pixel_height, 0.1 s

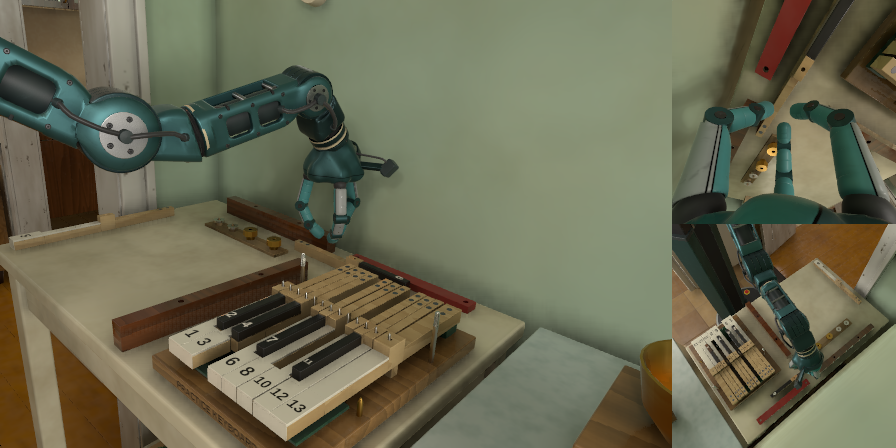R 7 299 806, 0 100 0, -68 0 -73, 21, tips 0 -22 151, 15 9 150, -15 9 150. Base. Camera 358, 2 33 94, 100 -6 0

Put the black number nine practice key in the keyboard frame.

R329231060500500500508t500499502i505503502m495503502 B500500500
